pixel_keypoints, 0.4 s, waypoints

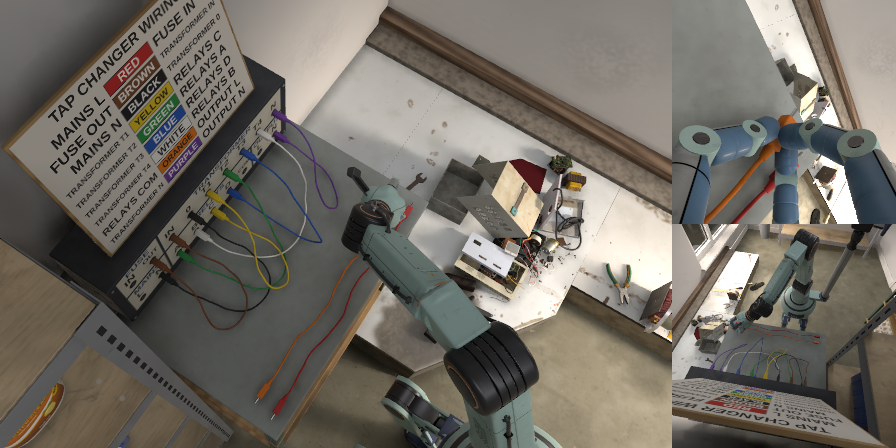R 117 -64 1345, 25 -29 92, 96 -6 -28, 4, tips 0 -12 145, 4 2 141, -10 8 146. Base. Camera 1246, 7 -39 -92

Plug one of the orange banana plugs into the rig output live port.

R540467480548445481555444482t500508496i499499500m511487491 B500500500
